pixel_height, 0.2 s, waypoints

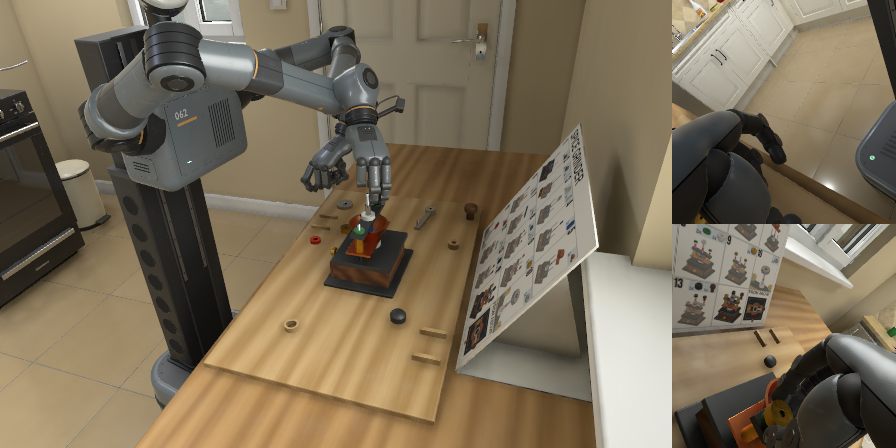R 47 457 857, -5 99 -13, 15 -12 -98, 19, tips 17 30 123, 25 67 125, 6 63 124, -14 43 56. L -58 559 1092, 0 100 1, 78 -1 63, 30, tips 17 -15 108, 27 -78 109, 6 -44 74, -13 -40 66. Base. Camera 610, -3 52 85, 100 7 0

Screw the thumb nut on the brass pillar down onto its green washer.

R375193154501485502499t499499500i500501500m500501500r500500500 L327188051500500500501t500501500i500500500m500500500r500500500 B500500500
